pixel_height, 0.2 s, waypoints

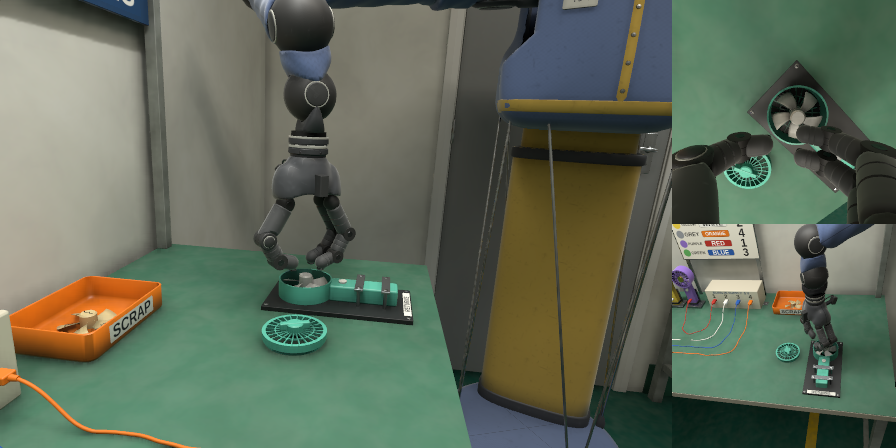R -40 235 641, 0 100 0, 83 1 56, 25, tips 0 -24 158, 15 23 160, -15 23 160. Base. Camera 304, 1 25 97, 100 -5 0

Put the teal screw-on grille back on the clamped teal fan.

R301271072501464500499t500500500i500500500m500501500
